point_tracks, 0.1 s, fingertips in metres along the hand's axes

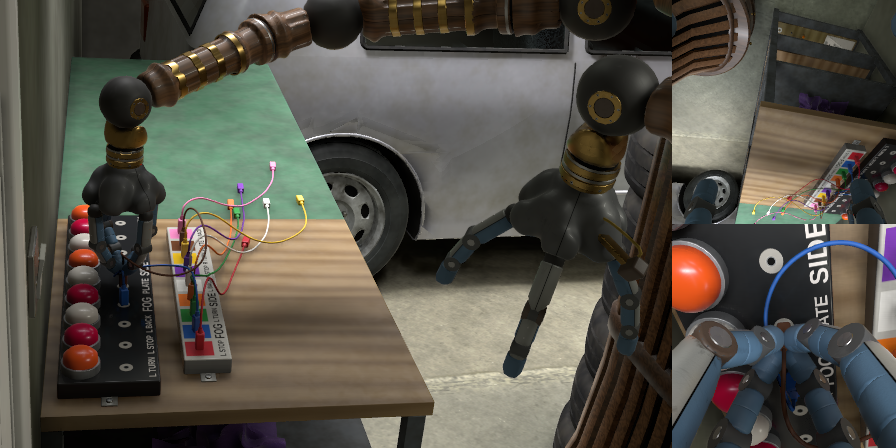R -357 65 1730, -10 91 41, 73 34 -59, 6, tips 0 -13 179, 13 0 179, 1 12 179, -12 0 179. L 232 96 1199, -18 80 57, -36 49 -79, 195, tips 0 110 179, 110 0 179, 0 -110 179, -110 0 179. Base. Camera 885, 10 -90 -42
0: (123.3, 195.9, 1.682)
1: (117.8, 258.7, 1.738)
2: (127.0, 264.3, 1.723)
3 thumb: (0.000, -0.013, 0.179)
4 index: (0.013, 0.000, 0.179)
5 middle: (0.001, 0.012, 0.179)
6 ring: (-0.012, 0.000, 0.179)
10: (566.7, 223.0, 1.130)
11: (514.0, 360.3, 1.114)
12: (552.3, 257.4, 1.285)
13 thumb: (0.000, 0.110, 0.179)
14 index: (0.110, 0.000, 0.179)
15 middle: (0.000, -0.110, 0.179)
16 ring: (-0.110, 0.000, 0.179)
base: (0.000, 0.000, 0.000)

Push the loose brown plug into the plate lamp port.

0: (123.4, 203.6, 1.688)
1: (118.2, 265.7, 1.745)
2: (127.3, 271.3, 1.730)
4 index: (0.009, 0.001, 0.177)
5 middle: (-0.002, 0.012, 0.180)
10: (565.6, 222.9, 1.130)
11: (513.1, 360.2, 1.114)
12: (551.5, 257.4, 1.285)
